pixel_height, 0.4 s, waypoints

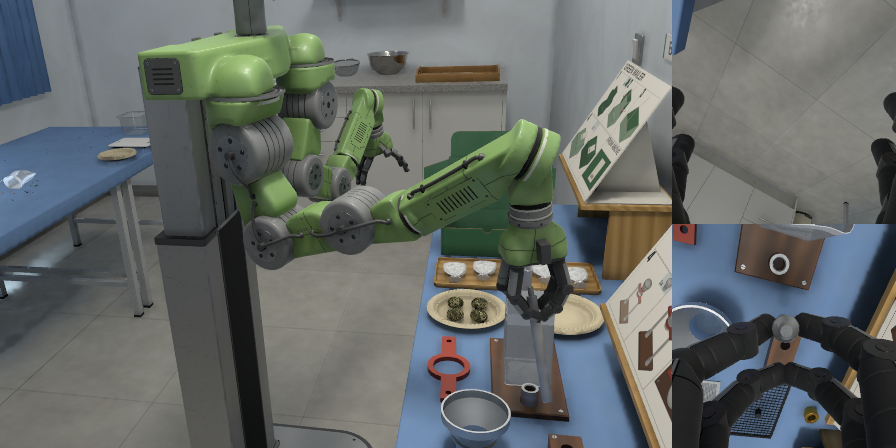R 282 489 847, 12 99 3, 99 -12 8, 9, tips 19 -11 145, 18 13 146, -18 5 143, -18 -5 143. L 112 572 1851, 16 94 30, -92 25 -30, 126, tips 18 74 147, 18 -74 147, -18 -74 147, -18 74 147. Base. Camera 706, -2 37 93, 100 5 0

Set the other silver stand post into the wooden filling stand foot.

R531302216536568502491t500531480i500454465m500465473r500535473 L381174134 B500500500
